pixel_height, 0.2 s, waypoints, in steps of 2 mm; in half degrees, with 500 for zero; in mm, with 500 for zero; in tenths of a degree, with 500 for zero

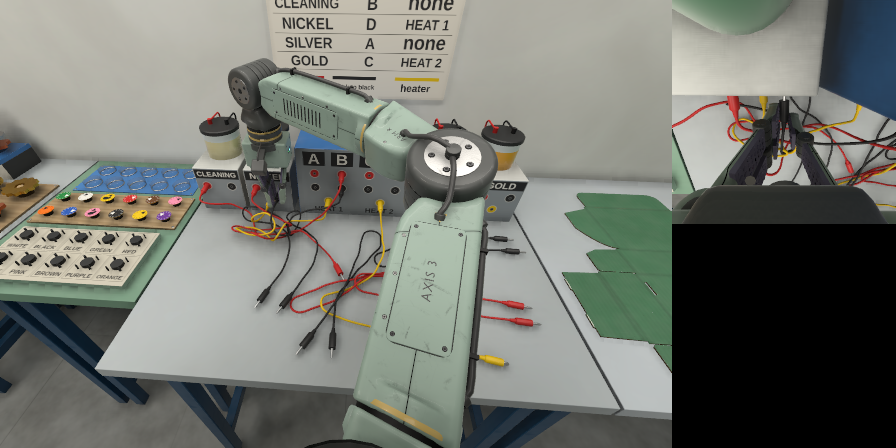R -134 417 567, 1 100 6, 100 0 -7, 11. Base. Camera 1300, 0 66 75, 100 0 0

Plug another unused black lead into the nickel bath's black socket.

R277190441500500499489 B500500500
